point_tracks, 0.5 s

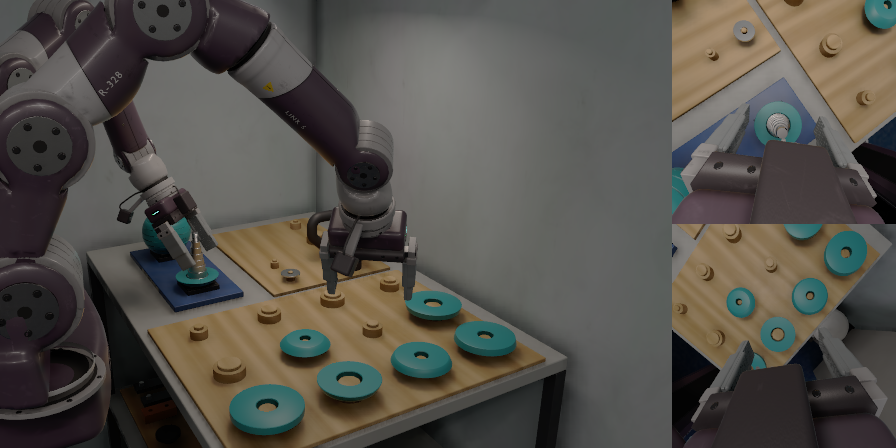R 47 83 921, 6 72 69, 99 6 -15, 94. L -268 55 1301, 50 85 16, -24 32 -92, 94. Base. Camera 579, 1 -94 -33
0: (366.5, 220.3, 0.838)
1: (328.3, 280.2, 0.930)
2: (410.6, 286.6, 0.912)
10: (163.6, 198.8, 1.281)
11: (184.2, 262.5, 1.249)
12: (209.4, 241.4, 1.353)
base: (0.000, 0.000, 0.000)

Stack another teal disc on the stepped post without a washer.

0: (373.8, 237.3, 0.837)
1: (346.6, 292.4, 0.931)
2: (404.3, 302.7, 0.913)
10: (185.0, 178.1, 1.197)
11: (203.2, 246.8, 1.165)
12: (231.6, 227.0, 1.263)
